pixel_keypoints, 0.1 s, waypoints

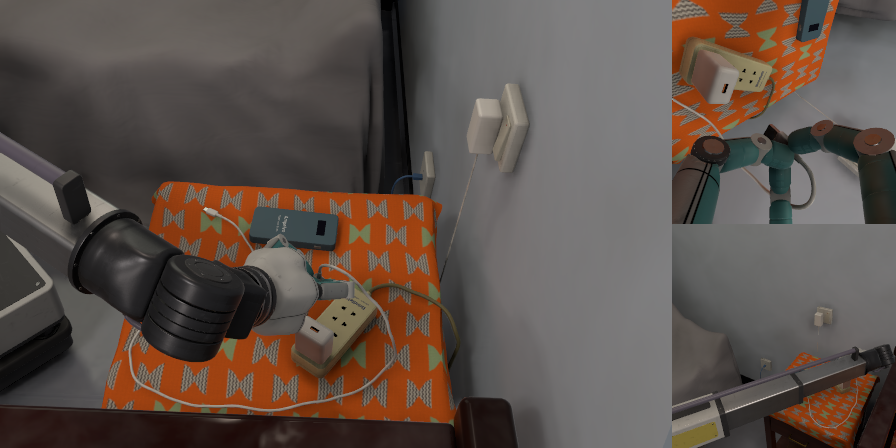R -22 69 813, 40 -1 92, 46 -86 -21, 4, tips 0 0 129, 14 4 133, -14 4 133. Camera 1382, 6 -67 -74

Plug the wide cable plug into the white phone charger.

R431636543476627537483607538t500501499i489498493m510498494
